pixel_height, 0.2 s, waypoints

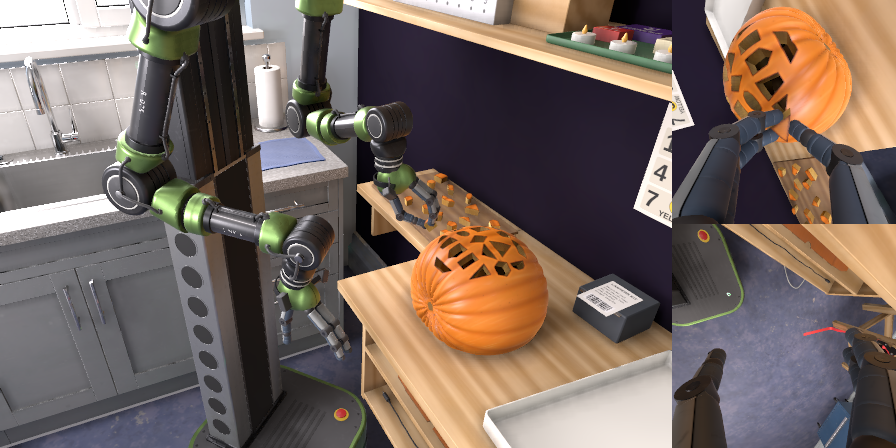R -51 711 726, 25 95 -19, 78 -31 -54, 126, tips 0 -75 146, 12 74 147, -12 74 147. L 196 566 955, 62 75 -23, -70 66 27, 6, tips 0 12 145, 12 -10 146, -12 -12 146. Base. Camera 778, 0 52 86, 100 1 0

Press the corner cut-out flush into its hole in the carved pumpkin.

R313342067500500500500i500500500m500500500 L433225201502500498494t500493497i500506498m500509496 B500500500
